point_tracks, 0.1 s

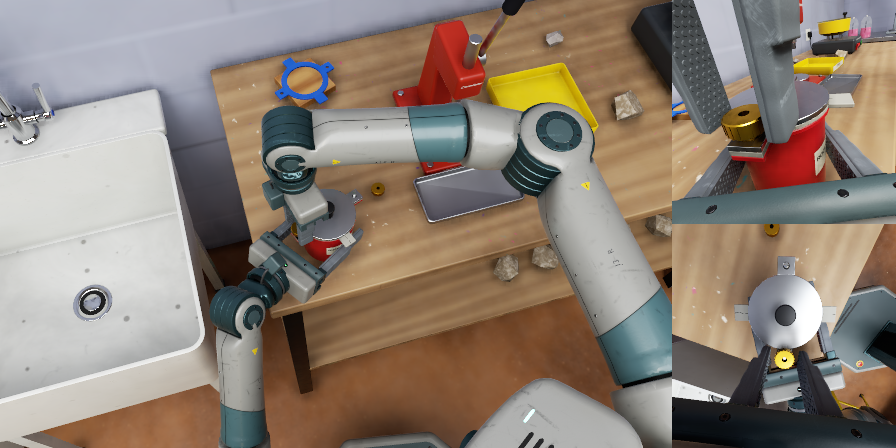R -62 4 1033, -1 44 90, 49 78 -38, 37. L -1 -5 1131, 60 -56 56, 78 56 -27, 89. Base. Camera 1055, 1 -44 -90
0: (294.1, 190.5, 0.926)
1: (290.1, 212.2, 1.045)
2: (305.9, 239.1, 1.022)
10: (292.3, 259.0, 1.063)
11: (357.6, 237.0, 1.116)
12: (311.5, 203.8, 1.146)
base: (0.000, 0.000, 0.000)

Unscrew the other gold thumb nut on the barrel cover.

0: (294.1, 190.9, 0.926)
1: (295.3, 221.2, 1.037)
2: (300.8, 230.8, 1.029)
10: (292.4, 258.8, 1.063)
11: (355.6, 235.4, 1.118)
12: (313.7, 205.3, 1.145)
